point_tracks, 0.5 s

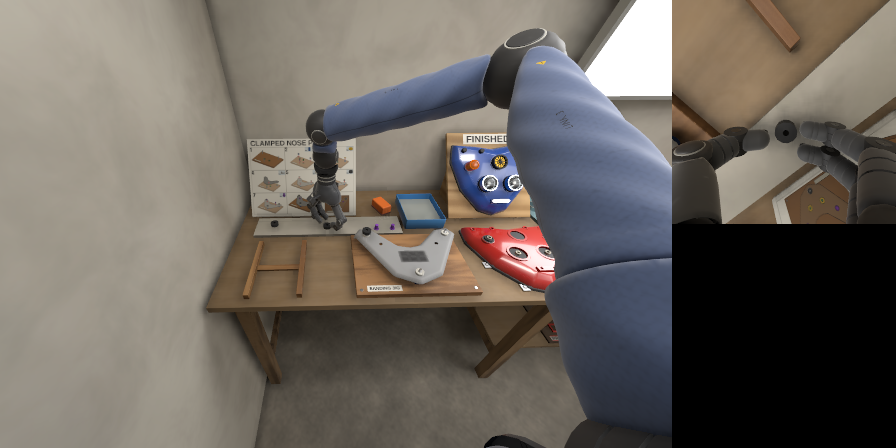R -30 -2 887, 0 77 64, -71 -45 55, 33, tips 0 -28 159, 15 27 160, -15 27 160. Base. Camera 599, 0 -77 -64
0: (326.0, 195.1, 0.811)
1: (331.9, 225.7, 0.873)
2: (322.0, 219.3, 0.902)
3: (0.000, -0.028, 0.159)
4: (0.015, 0.027, 0.160)
5: (-0.015, 0.027, 0.160)
base: (0.000, 0.000, 0.000)

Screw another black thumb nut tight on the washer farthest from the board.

0: (326.1, 200.1, 0.823)
1: (331.8, 229.9, 0.885)
2: (322.1, 223.4, 0.914)
4: (0.015, 0.028, 0.160)
5: (-0.015, 0.028, 0.160)
